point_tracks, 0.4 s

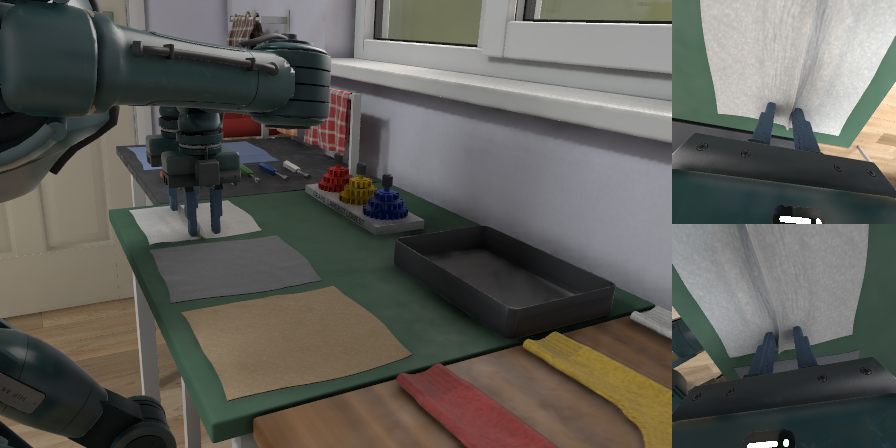R -210 4 951, -2 95 31, 89 -12 44, 26. L -273 -39 1074, -3 95 32, -90 12 -43, 25. Base. Camera 327, 3 -95 -32
0: (199.7, 151.2, 0.914)
1: (188.8, 227.3, 0.941)
2: (217.4, 223.8, 0.961)
10: (179.3, 134.8, 1.035)
11: (170.1, 202.4, 1.064)
12: (195.4, 199.9, 1.083)
base: (0.000, 0.000, 0.000)

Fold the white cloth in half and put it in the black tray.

0: (200.7, 153.7, 0.916)
1: (192.0, 229.5, 0.944)
2: (217.1, 226.2, 0.962)
10: (179.9, 136.4, 1.037)
11: (172.2, 203.8, 1.067)
12: (194.6, 201.5, 1.084)
